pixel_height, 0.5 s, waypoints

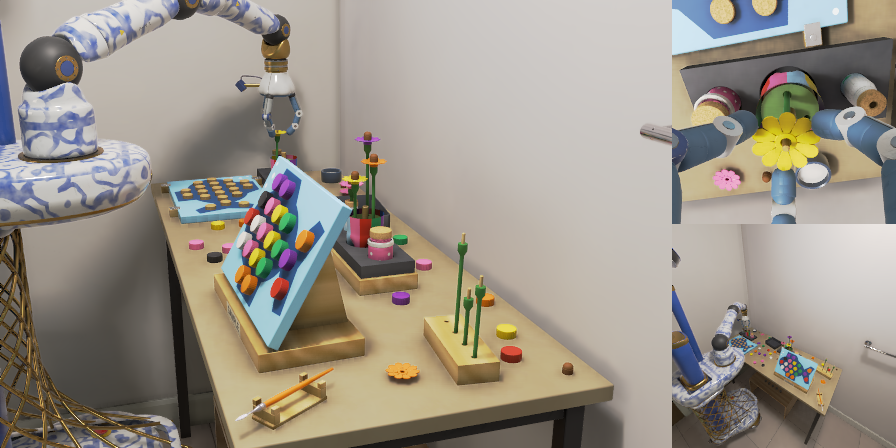R -153 382 2014, -1 100 0, 39 0 92, 42, tips 0 -28 147, 25 15 147, -26 15 146. Base. Camera 535, 0 30 95, 100 1 0

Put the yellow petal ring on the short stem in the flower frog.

R276129153500500500501t500499500i501501500m499500500 B500500500
